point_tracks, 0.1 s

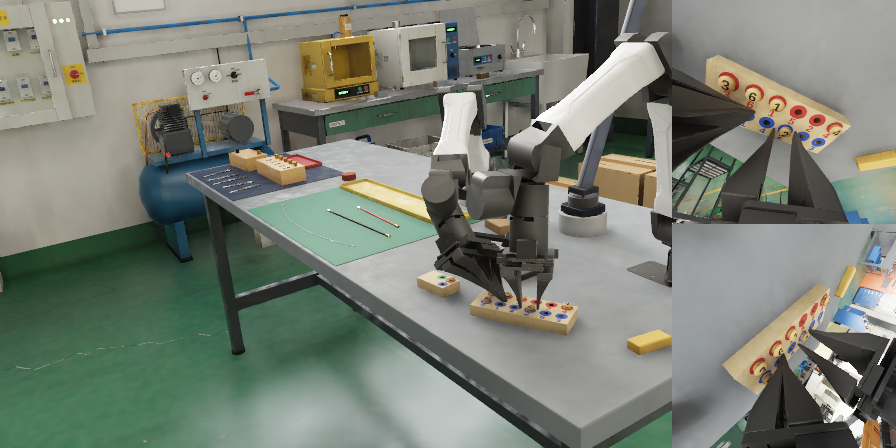R 283 122 990, 29 80 -53, 56 -59 -58, 0. L 316 127 951, 2 99 10, 93 2 -37, 23. Camera 493, -11 -94 -32
0: (471.6, 237.7, 1.054)
1: (496.8, 297.9, 0.996)
2: (505.3, 291.8, 0.984)
10: (529.5, 227.9, 0.939)
11: (542.4, 301.8, 0.943)
12: (514.5, 299.9, 0.959)

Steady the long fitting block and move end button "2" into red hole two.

0: (471.7, 237.6, 1.054)
1: (496.8, 297.8, 0.996)
2: (505.3, 291.7, 0.984)
10: (529.2, 229.0, 0.940)
11: (542.0, 302.9, 0.944)
12: (514.2, 301.0, 0.960)
